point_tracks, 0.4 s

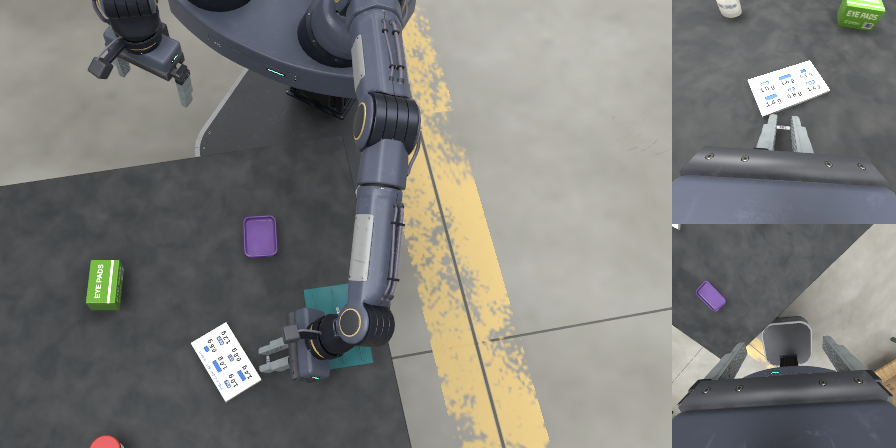R -296 -230 1339, -3 41 91, -88 -44 17, 110. L -116 230 1394, -73 34 60, -9 -91 41, 20. Camera 1383, 3 -41 -91
0: (140.1, 36.9, 1.230)
1: (187.8, 98.7, 1.328)
2: (120.3, 66.1, 1.350)
10: (317.3, 340.2, 1.322)
11: (266.3, 346.9, 1.402)
12: (267.5, 369.6, 1.386)

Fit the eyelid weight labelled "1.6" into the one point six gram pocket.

0: (140.0, 36.9, 1.230)
1: (187.7, 98.8, 1.328)
2: (120.3, 66.2, 1.350)
10: (310.0, 331.3, 1.299)
11: (258.0, 343.8, 1.376)
12: (261.3, 365.9, 1.360)
